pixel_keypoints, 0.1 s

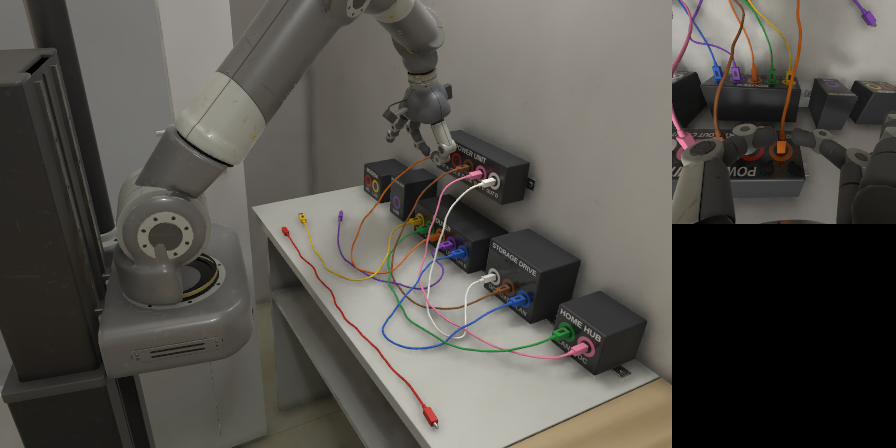R 214 -153 1210, 20 79 58, -44 -46 77, 17, tips 0 -21 158, 30 125 157, 0 19 160, -30 125 157. Camera 648, 0 -88 -47

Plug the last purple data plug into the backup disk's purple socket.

R586319496598398492586386500t500491500i500500500m500509500r500500500
